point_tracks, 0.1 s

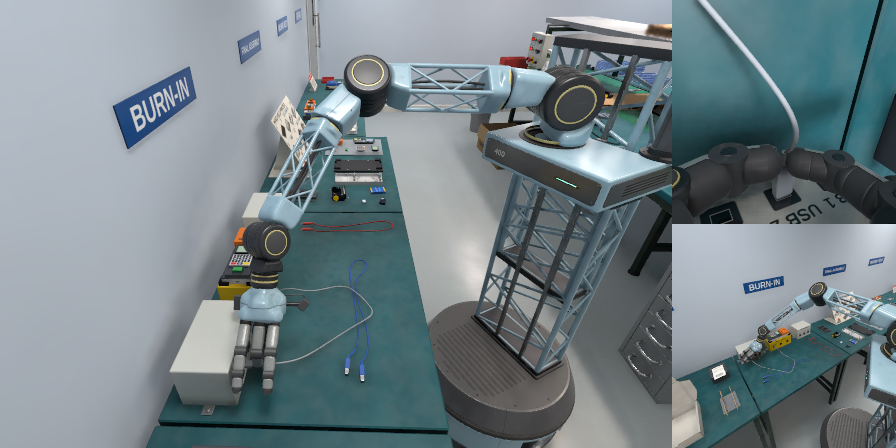R -168 313 836, -5 100 5, 2 5 -100, 2, tips 0 -14 159, 30 95 176, 0 11 162, -30 95 176. Base. Camera 756, -2 -84 -55
0: (262.3, 309.6, 0.829)
1: (260.9, 360.1, 0.846)
2: (259.2, 364.3, 0.825)
3: (0.000, -0.014, 0.159)
4: (0.030, 0.095, 0.176)
5: (0.000, 0.011, 0.162)
6: (-0.030, 0.095, 0.176)
base: (0.000, 0.000, 0.000)

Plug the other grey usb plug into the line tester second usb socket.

0: (265.4, 308.5, 0.829)
1: (264.4, 359.4, 0.845)
2: (262.5, 363.1, 0.825)
3: (0.000, -0.009, 0.156)
5: (0.000, 0.003, 0.157)
